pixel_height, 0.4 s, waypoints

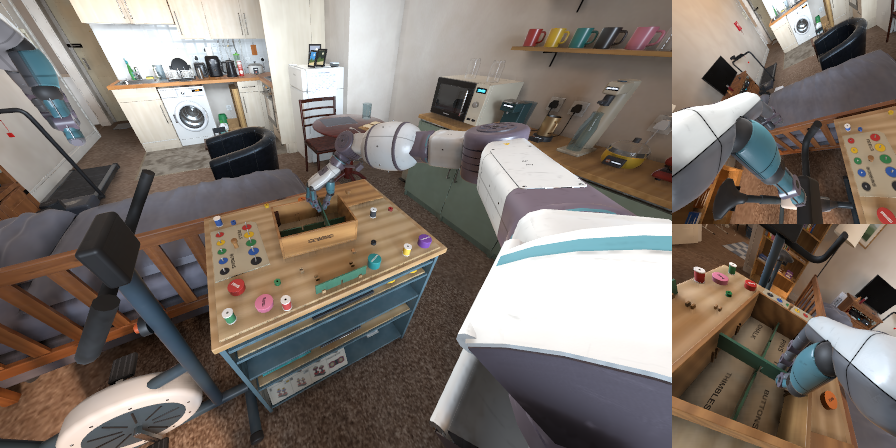R -60 520 728, -3 100 -4, -95 -4 -32, 0, tips 22 46 153, 30 67 155, 5 67 155. L -490 127 430, 0 100 0, 73 0 -68, 119, tips 22 14 152, 30 -130 154, 6 -130 154. Camera 619, 0 64 77, 100 0 0

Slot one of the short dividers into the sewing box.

R319206098500492500499t501510497i500493498m500496498 L068126491
